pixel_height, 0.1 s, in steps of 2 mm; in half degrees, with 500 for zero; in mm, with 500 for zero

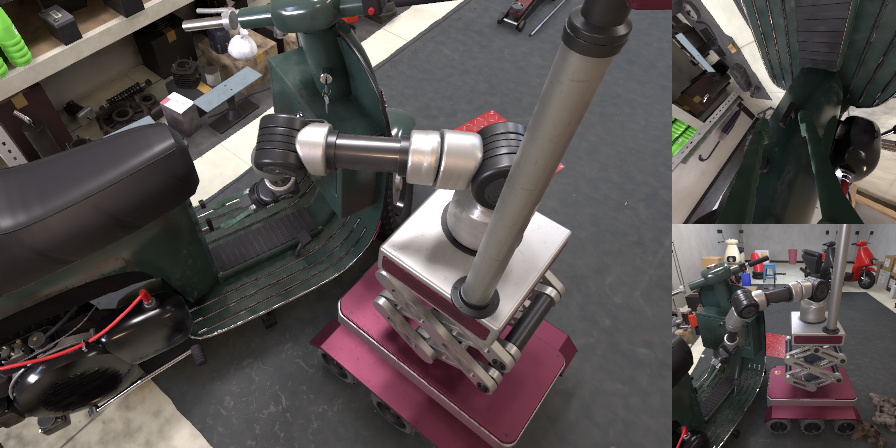R -328 1140 846, -74 66 9, 41 55 -73, 45. Camera 1613, 0 81 58, 100 0 0

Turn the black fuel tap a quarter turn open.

R221215235500500501500
